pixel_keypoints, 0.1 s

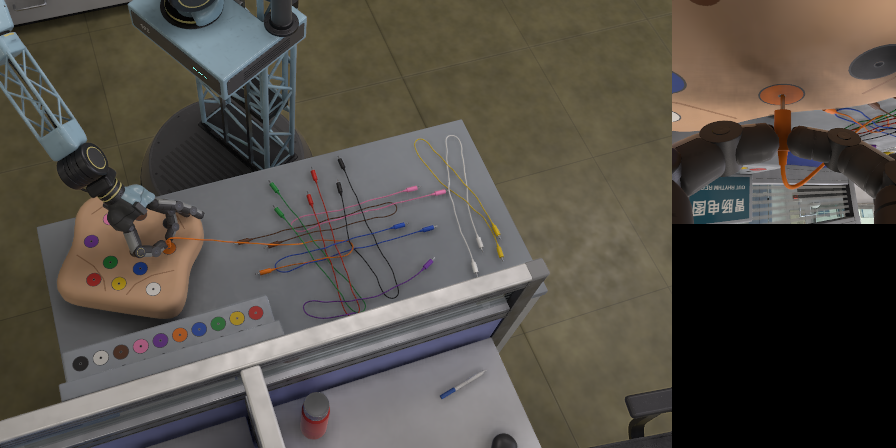R -401 44 1882, 55 62 56, 50 -78 37, 5, tips 0 -16 157, 30 94 176, 0 12 161, -30 94 177. Base. Camera 1811, 6 -48 -88

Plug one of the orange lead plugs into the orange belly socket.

R297478500330529502334521501t500508495i500500500m500490495r500500500
